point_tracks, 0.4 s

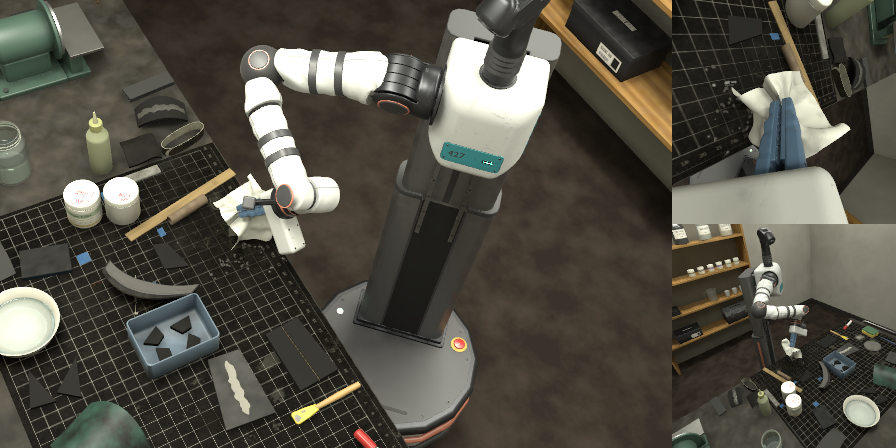R -185 -30 1811, -73 12 67, -31 -94 -17, 2. Camera 1588, 12 -58 -80
0: (284.6, 200.3, 1.730)
1: (245.6, 213.4, 1.813)
2: (242.1, 203.3, 1.809)

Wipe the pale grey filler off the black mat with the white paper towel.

0: (282.0, 197.7, 1.738)
1: (242.5, 207.7, 1.821)
2: (239.5, 198.3, 1.817)
